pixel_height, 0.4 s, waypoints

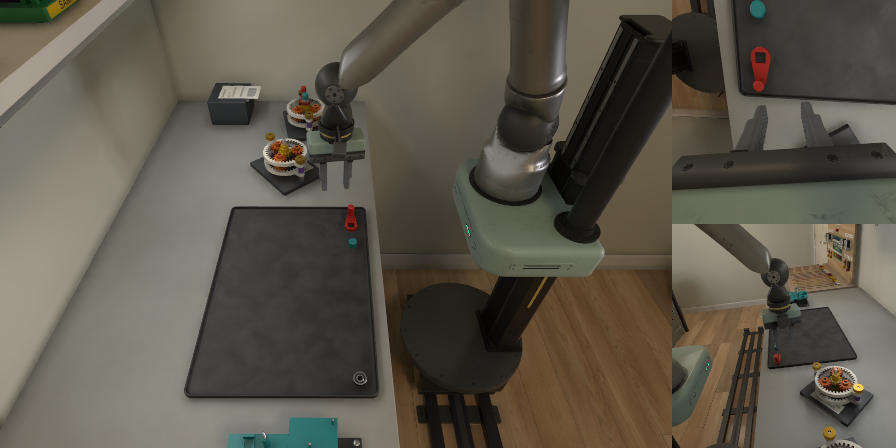R 1 569 694, -1 100 0, -99 -1 -15, 37. Base. Camera 662, 0 71 71, 100 -1 0

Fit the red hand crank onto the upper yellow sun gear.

R351207061500517499500 B500500500
